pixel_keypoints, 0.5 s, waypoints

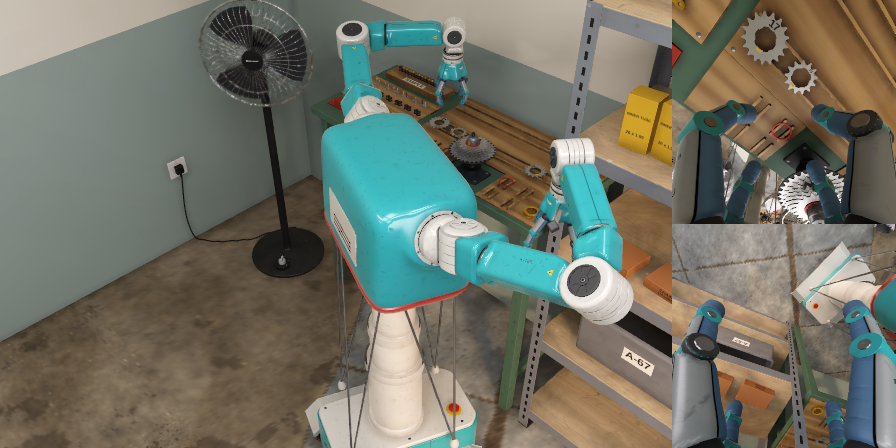R 462 35 1479, 6 77 64, -31 -59 74, 126, tips 0 -73 123, 72 0 123, 0 72 123, -72 0 123. L 352 -386 2157, 7 77 64, 76 -45 46, 68, tips 0 41 123, 41 0 123, 0 -41 123, -41 0 123. Base. Camera 1263, -7 -77 -64

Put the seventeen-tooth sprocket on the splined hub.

R726456500737556500700493500i500500500r500500500 L604265551613308549592325549t500500500i500500500m500499500r499500500 B500500500
